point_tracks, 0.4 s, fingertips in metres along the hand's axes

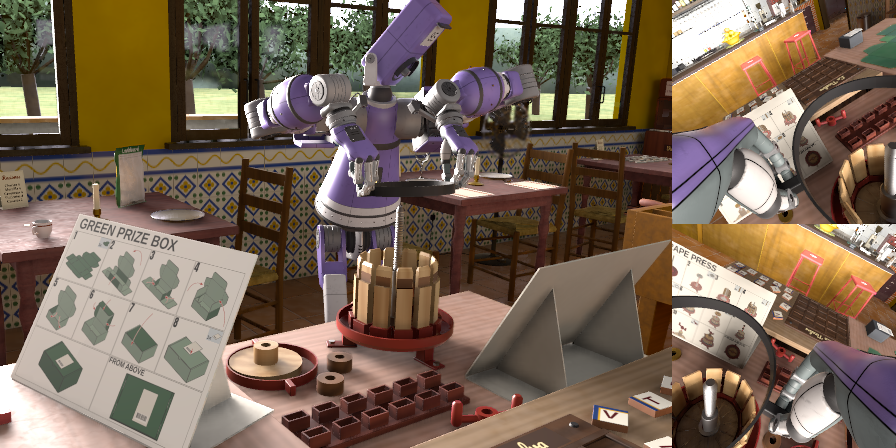R 59 -75 1447, 2 91 41, 53 34 -78, 6, tips 15 33 125, 18 54 123, 4 55 124, -10 41 62. L 266 -93 1570, -15 98 15, -51 -21 83, 6, tips 14 -35 125, 21 -55 123, 4 -56 123, -10 -40 62. Base. Camera 616, 3 -98 -22
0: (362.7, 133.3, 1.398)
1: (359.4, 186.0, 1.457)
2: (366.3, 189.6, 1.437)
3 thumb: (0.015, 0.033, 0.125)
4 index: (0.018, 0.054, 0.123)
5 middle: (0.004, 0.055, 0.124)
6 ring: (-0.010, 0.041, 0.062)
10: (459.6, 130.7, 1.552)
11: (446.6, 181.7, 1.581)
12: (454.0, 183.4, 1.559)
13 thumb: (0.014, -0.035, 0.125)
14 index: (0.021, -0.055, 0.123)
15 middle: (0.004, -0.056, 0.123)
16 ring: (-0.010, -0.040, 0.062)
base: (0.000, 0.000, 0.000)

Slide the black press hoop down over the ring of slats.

0: (356.4, 134.2, 1.376)
1: (353.2, 188.3, 1.432)
2: (358.9, 191.0, 1.417)
3 thumb: (0.018, 0.055, 0.118)
4 index: (0.020, 0.040, 0.116)
5 middle: (0.005, 0.045, 0.118)
10: (449.6, 130.8, 1.547)
11: (437.7, 182.2, 1.572)
12: (443.7, 183.6, 1.556)
13 thumb: (0.018, -0.055, 0.118)
14 index: (0.020, -0.044, 0.118)
15 middle: (0.005, -0.045, 0.117)
